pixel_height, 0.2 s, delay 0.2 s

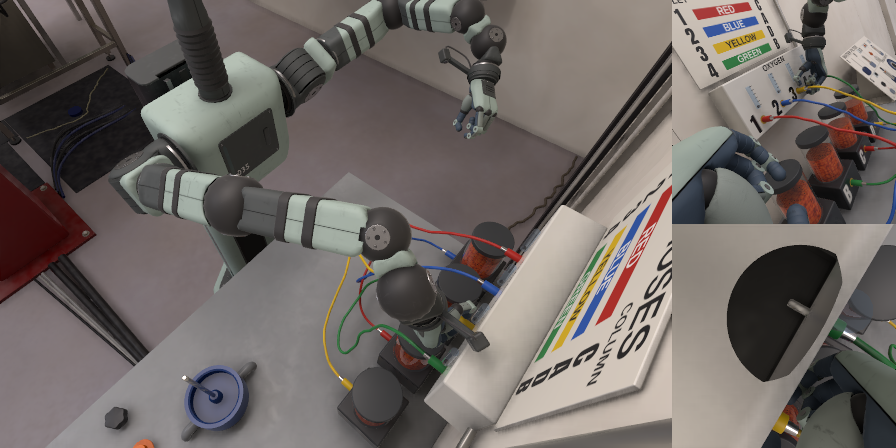R 186 590 203, 82 47 34, -37 88 -31, 16, tips 13 19 90, 14 58 91, 5 36 57, -9 36 50. L 252 576 603, -37 85 -38, -20 33 92, 14, tips 14 -21 90, 14 -58 92, 6 -36 62, -8 -33 55. Base. Camera 861, -2 83 55, 100 3 0

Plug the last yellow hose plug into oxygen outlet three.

R448320292500500500498t501501500i500500500m500501504r501499504 L460135285500500500501t500500500i500500500m500500500r500500500
